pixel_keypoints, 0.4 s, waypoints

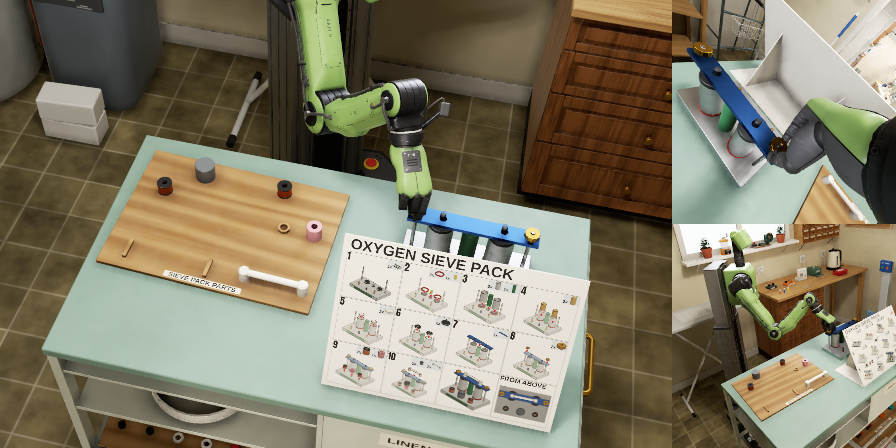R 150 -30 1775, -4 63 77, 17 77 -62, 10, tips 25 29 124, 15 65 125, 6 44 66, -10 41 58. Base. Camera 1500, 4 -63 -78

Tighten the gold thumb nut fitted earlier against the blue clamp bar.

R583413499573466500578486498t500498500i500502500m500500501r500500500 B500500500
